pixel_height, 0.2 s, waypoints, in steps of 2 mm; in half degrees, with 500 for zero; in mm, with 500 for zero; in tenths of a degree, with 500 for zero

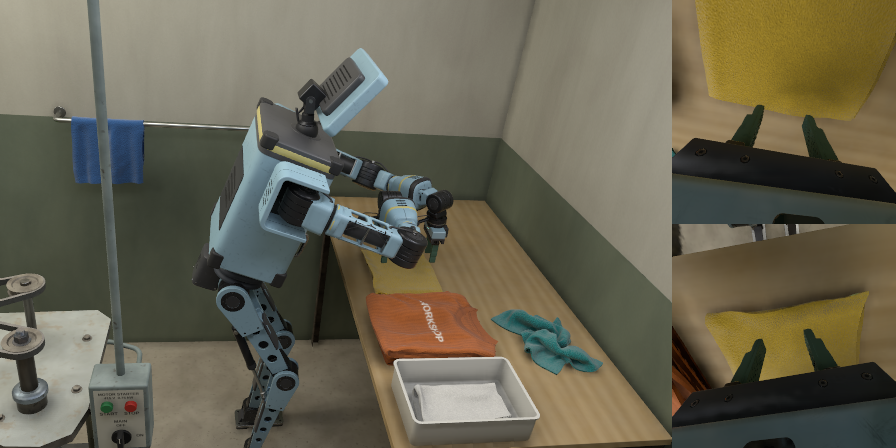R 277 1102 1852, 0 100 0, -24 0 97, 54. L 453 1101 1883, 2 100 -1, -11 1 99, 55. Base. Camera 1981, 5 47 88, 99 -11 0

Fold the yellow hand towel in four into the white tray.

R380254438500506500500 L430255438499494501500 B500500500
